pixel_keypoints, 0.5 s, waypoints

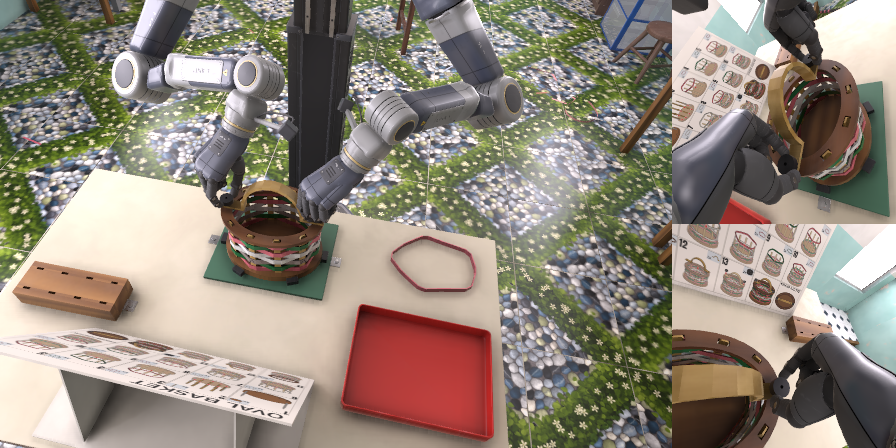R -212 -52 878, -7 63 77, -68 54 -50, 9, tips 14 30 124, 15 65 125, 7 44 68, -10 41 61, -21 40 55. L -33 -19 869, -8 63 77, 89 -31 34, 9, tips 17 -30 124, 15 -64 124, 7 -43 68, -10 -41 61, -21 -39 55. Base. Camera 813, 7 -63 -77

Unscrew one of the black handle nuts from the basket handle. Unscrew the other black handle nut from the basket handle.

R383389499391453498391465501t502514497i502489497m500501495r500501496l500501496 L484416498483478499480490496t498493499i501506499m500499495r500499496l500498496 B500500500
